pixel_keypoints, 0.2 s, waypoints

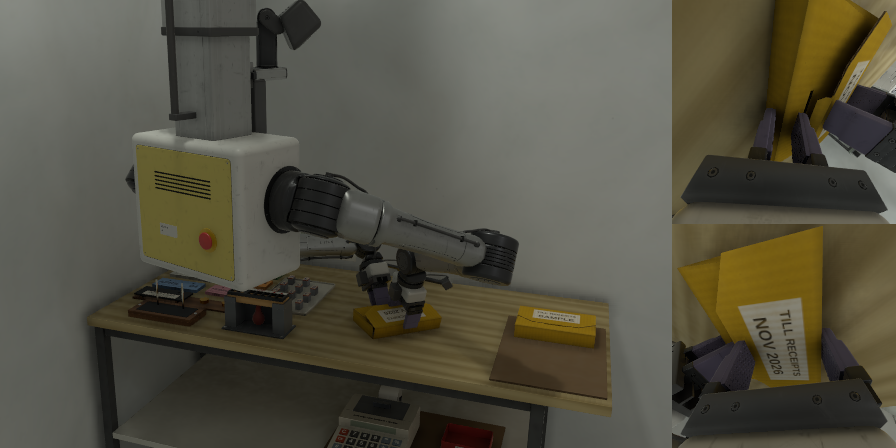R 174 230 1834, -12 84 54, 35 54 -76, 81. L 122 217 1919, 21 93 -29, 29 -34 -89, 23. Base. Camera 772, 1 -96 -27

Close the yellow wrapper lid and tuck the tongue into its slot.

R573575501558614499573648502 L534558499545618502541622498 B500500500
